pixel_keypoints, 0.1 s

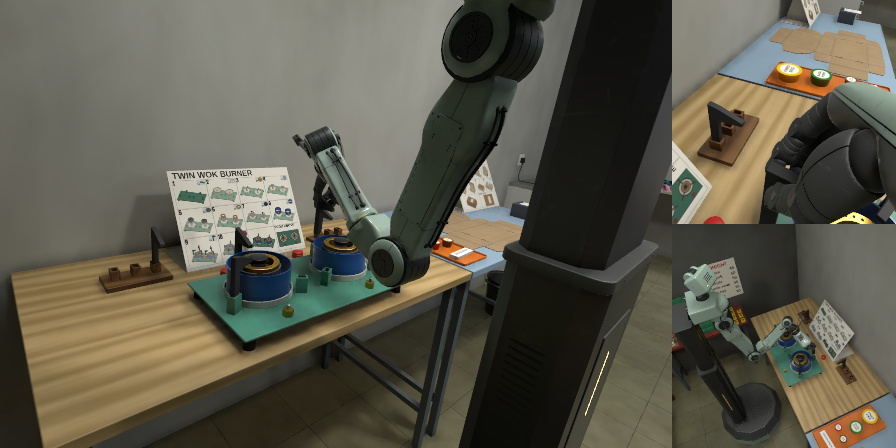R -43 -65 1147, -39 70 61, 75 -15 65, 6, tips 19 43 149, 30 68 150, 7 68 150, -14 51 67. Base. Camera 503, 10 -95 -30

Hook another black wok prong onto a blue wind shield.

R499427506483473507486473502t504531486i497484493m500484492r500500500 B500500500
